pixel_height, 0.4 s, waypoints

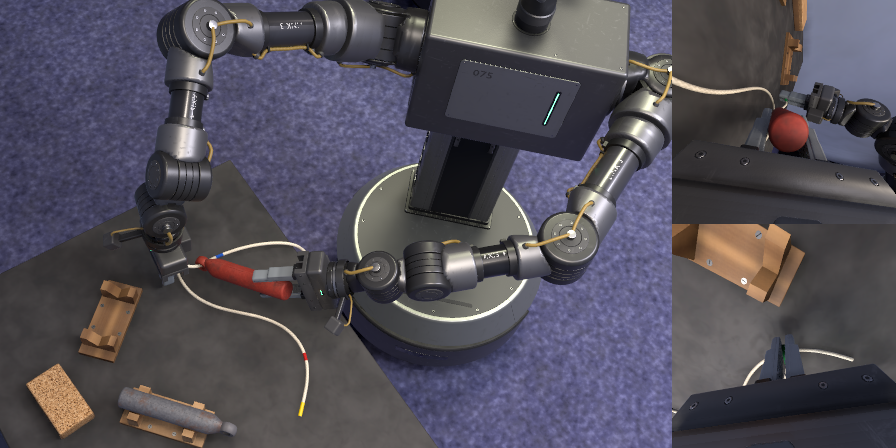R -184 1493 741, -3 100 -9, -44 6 90, 6. L -8 1435 702, -94 33 7, -31 -93 18, 35. Camera 1524, 7 86 50, 100 -8 0

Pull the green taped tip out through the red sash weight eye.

R138252029507521522494 L263273090501508502465
